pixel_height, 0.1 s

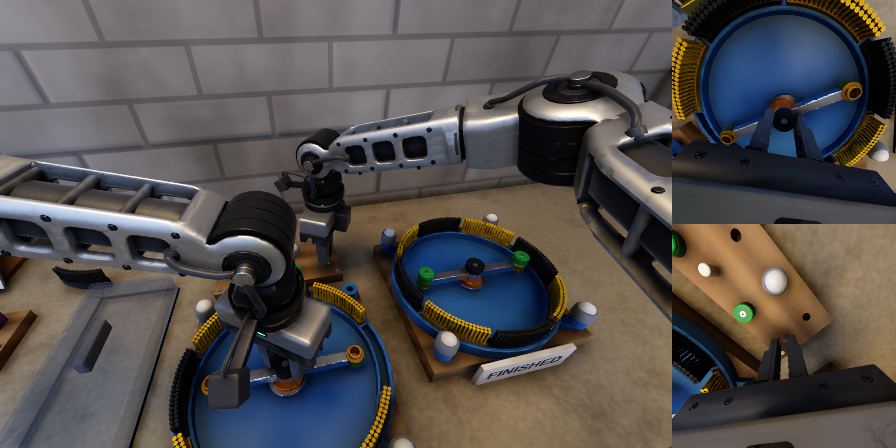R -21 394 399, 0 100 0, 30 0 95, 11. L -65 362 173, 0 100 0, -91 0 41, 29. Base. Camera 446, 0 63 78, 100 0 0

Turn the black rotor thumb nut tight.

R324253052500500500497 L284361084500501500511 B500500500
